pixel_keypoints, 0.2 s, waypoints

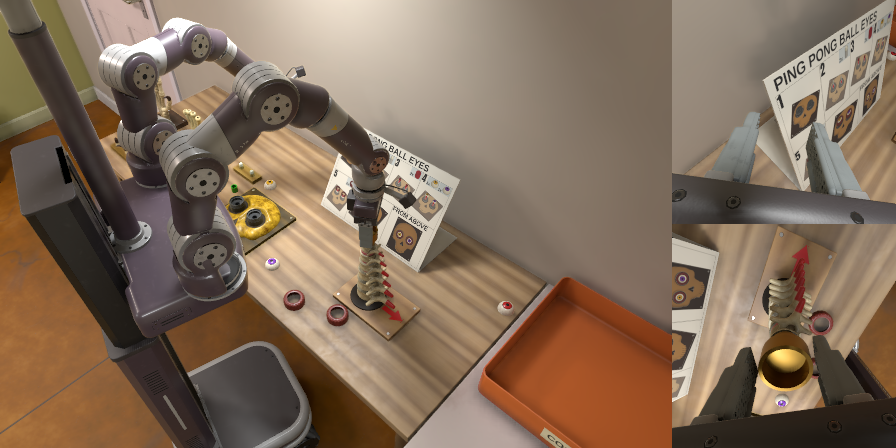R 75 20 1153, 4 70 71, -23 70 -68, 54. L -36 -302 1457, 83 46 31, -14 72 -68, 46. Base. Camera 1093, -5 -70 -71

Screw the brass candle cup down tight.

R532454500527498498534527502 L452311501485354500489335500 B500500500
